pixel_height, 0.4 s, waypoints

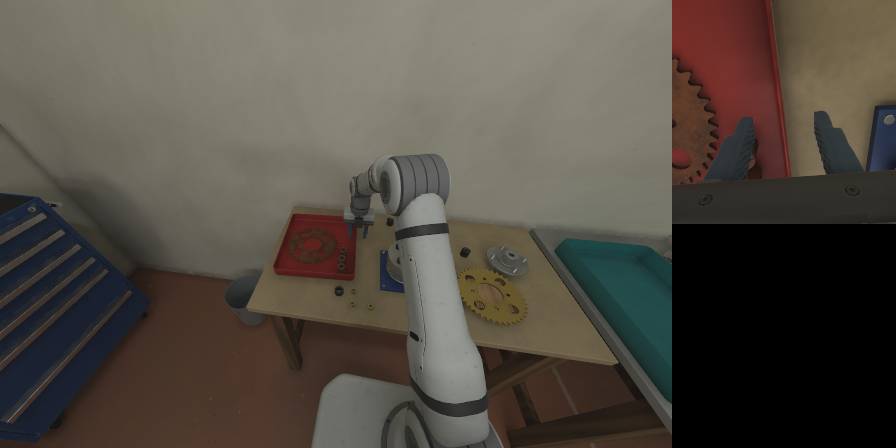R 85 630 636, -1 100 0, 99 1 -11, 48. Base. Head 10 42. Camera 703, 0 67 74, 100 0 0

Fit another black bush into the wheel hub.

R384214086500503500500 B500500500 E499500
